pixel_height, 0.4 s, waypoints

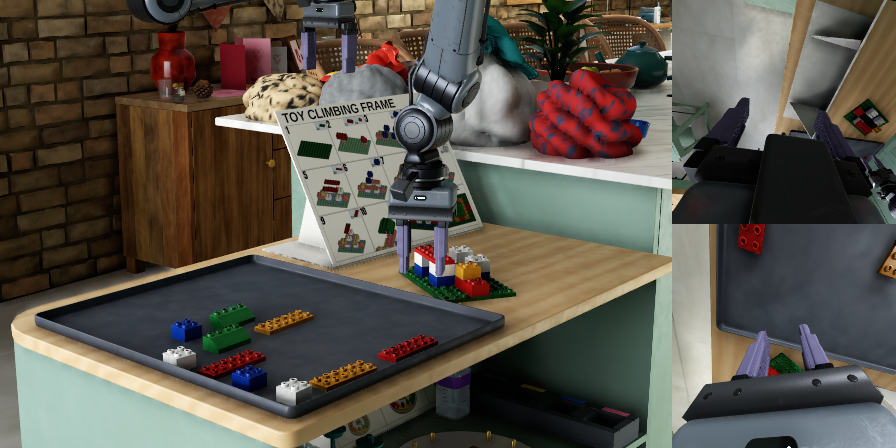R 127 454 1614, 0 100 0, -97 0 24, 43. L -15 214 2214, 0 100 0, 74 0 -68, 94. Base. Camera 540, 0 24 97, 100 0 0

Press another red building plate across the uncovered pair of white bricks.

R408320049500553501500 L328064326 B500500500
